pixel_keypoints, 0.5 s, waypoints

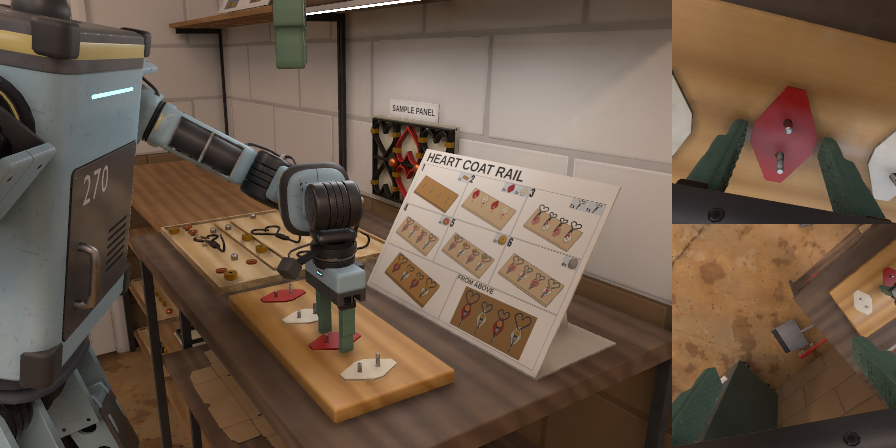R -35 -142 477, 2 96 29, -4 -29 96, 110. L -1 172 901, 2 96 29, -47 -25 85, 61. Base. Camera 457, -2 -96 -29

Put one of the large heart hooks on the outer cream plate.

R450083500 L497494557492589541507607569 B500500500
